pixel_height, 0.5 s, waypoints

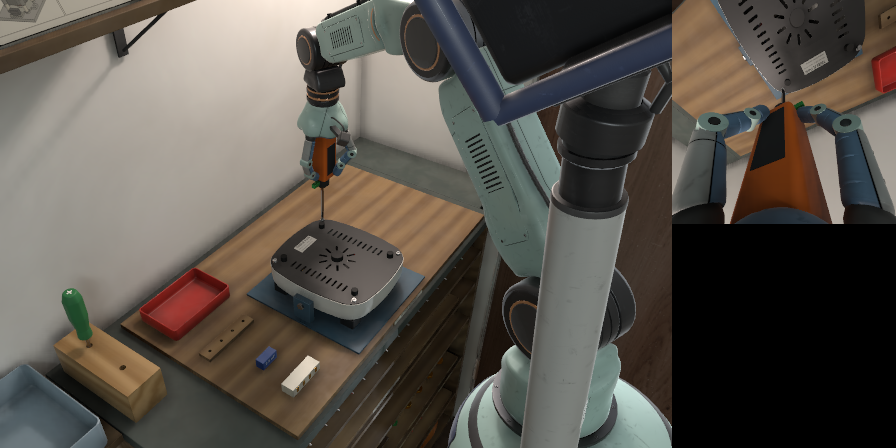R -28 666 1038, -2 100 1, -100 -2 8, 38, tips 0 -27 145, 20 12 145, -26 16 145. Base. Camera 892, 0 61 79, 100 0 0

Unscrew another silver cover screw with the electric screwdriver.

R322172215499500499485t500538476i458475461m545473463
